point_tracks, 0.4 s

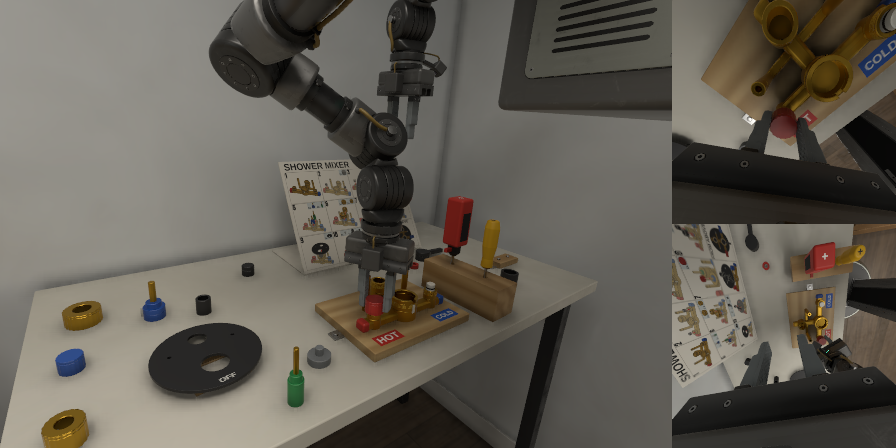R 137 -194 763, -4 96 29, 64 25 -73, 37. L 71 140 651, -4 96 28, 90 16 -40, 34. Base. Camera 386, 4 -96 -29
0: (405.0, 70.5, 0.728)
1: (389.4, 130.8, 0.784)
2: (410.3, 132.4, 0.742)
10: (379.3, 237.5, 0.617)
11: (388.6, 303.9, 0.640)
12: (360.4, 296.6, 0.662)
base: (0.000, 0.000, 0.000)

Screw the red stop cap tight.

0: (405.4, 70.6, 0.728)
1: (389.7, 130.8, 0.783)
2: (410.6, 132.5, 0.742)
10: (379.4, 238.0, 0.615)
11: (378.2, 307.5, 0.627)
12: (370.3, 294.4, 0.672)
base: (0.000, 0.000, 0.001)
